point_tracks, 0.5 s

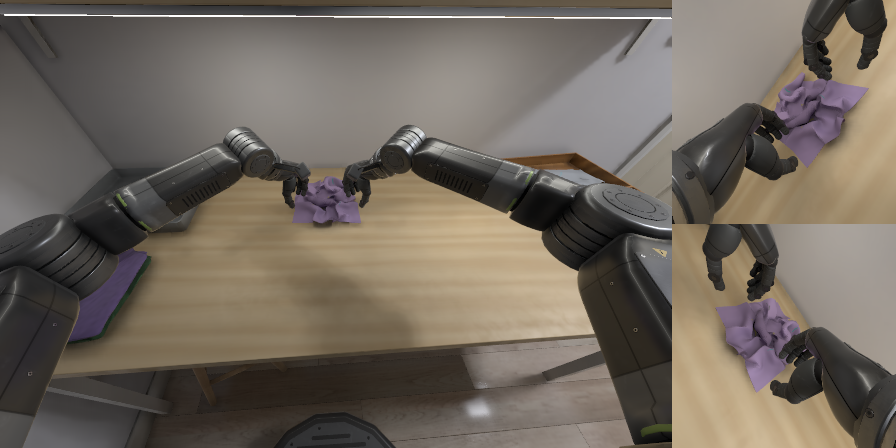R 55 -73 649, -2 67 74, -55 -63 55, 38, tips 15 21 124, 21 73 125, 4 74 125, -12 74 122, -28 76 110. L -107 -72 643, 0 66 75, -39 69 -61, 38, tips 15 -20 124, 21 -73 125, 4 -73 125, -13 -74 122, -28 -75 109. Base. Head -3 36. Camera 496, 1 -69 -72
0: (359.3, 158.9, 0.559)
1: (361.4, 202.9, 0.633)
2: (348.9, 191.0, 0.664)
3: (0.015, 0.021, 0.124)
4: (0.021, 0.073, 0.125)
5: (0.004, 0.074, 0.125)
6: (-0.012, 0.074, 0.122)
7: (-0.028, 0.076, 0.110)
10: (289.4, 158.7, 0.553)
11: (290.4, 203.4, 0.625)
12: (300.8, 190.2, 0.661)
13: (0.015, -0.020, 0.124)
14: (0.021, -0.073, 0.125)
15: (0.004, -0.073, 0.125)
16: (-0.013, -0.074, 0.122)
17: (-0.028, -0.075, 0.109)
base: (0.000, 0.000, 0.000)
head: (-0.053, 0.629)

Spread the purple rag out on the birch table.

0: (354.4, 174.4, 0.597)
1: (357.5, 214.5, 0.669)
2: (345.4, 203.1, 0.701)
3: (0.015, 0.020, 0.124)
4: (0.021, 0.074, 0.125)
10: (292.9, 173.0, 0.598)
11: (293.0, 213.7, 0.668)
12: (303.5, 201.3, 0.704)
head: (-0.053, 0.631)
